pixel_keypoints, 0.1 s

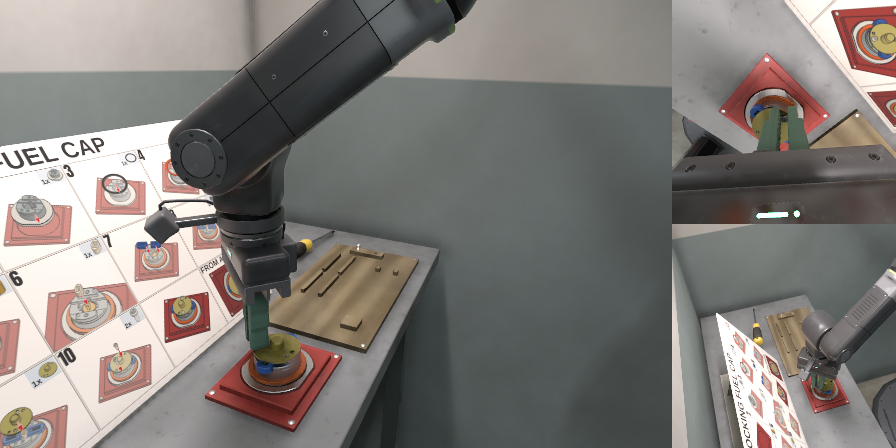R -91 126 491, -2 93 36, -43 -33 84, 8. Base. Camera 344, 2 -93 -35

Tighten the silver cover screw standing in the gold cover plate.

R416516506419668507422651503
